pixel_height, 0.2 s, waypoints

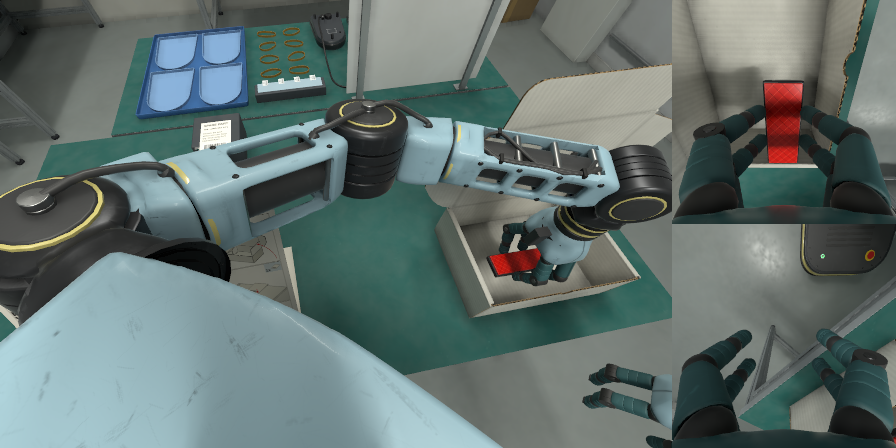R 422 502 -24, 0 100 0, -82 0 58, 67, tips 18 -41 131, 19 42 132, -19 41 131, -19 -41 131. L 332 485 203, 0 100 0, 17 0 -98, 34, tips 19 24 131, 19 -26 131, -19 -26 131, -19 24 131. Base. Head 35 60. Camera 598, 0 87 50, 100 0 0

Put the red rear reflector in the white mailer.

R626409096500500500501t500500500i500499500m500500500r500500500 L510267075500500500485t500488497i500520494m500520494r500479493 B500500500
